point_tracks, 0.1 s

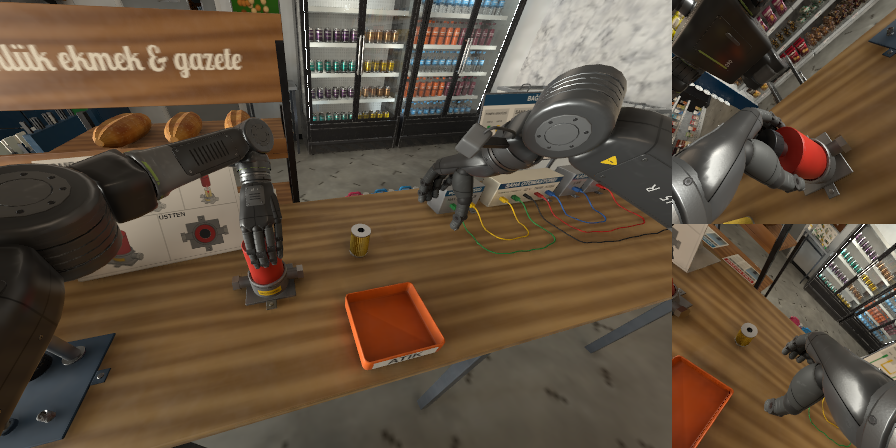R 201 -30 437, -2 77 64, -31 -61 73, 77, tips 15 1 124, 21 93 125, 4 93 125, -12 94 122, -27 95 107. L -166 48 494, -1 77 64, -22 -63 75, 83, tips 16 2 125, 21 -96 125, 4 -96 125, -13 -96 122, -28 -97 106. Base. Camera 499, 2 -77 -64
0: (461.5, 147.1, 0.360)
1: (455.7, 222.8, 0.402)
2: (423.3, 194.7, 0.472)
3: (0.015, 0.001, 0.124)
4: (0.021, 0.093, 0.125)
5: (0.004, 0.093, 0.125)
6: (-0.012, 0.094, 0.122)
7: (-0.027, 0.095, 0.107)
10: (246.5, 199.5, 0.417)
11: (260.3, 229.8, 0.532)
12: (258.8, 262.7, 0.455)
13: (0.016, 0.002, 0.125)
14: (0.021, -0.096, 0.125)
15: (0.004, -0.096, 0.125)
16: (-0.013, -0.096, 0.122)
17: (-0.028, -0.097, 0.106)
base: (0.000, 0.000, 0.000)

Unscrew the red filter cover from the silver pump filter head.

0: (461.6, 147.3, 0.361)
1: (455.7, 222.9, 0.402)
2: (423.4, 194.8, 0.473)
4: (0.021, 0.092, 0.125)
6: (-0.012, 0.093, 0.122)
7: (-0.027, 0.095, 0.108)
10: (246.9, 198.4, 0.418)
11: (263.0, 228.7, 0.534)
12: (255.3, 262.1, 0.455)
14: (0.021, -0.096, 0.126)
17: (-0.027, -0.097, 0.106)
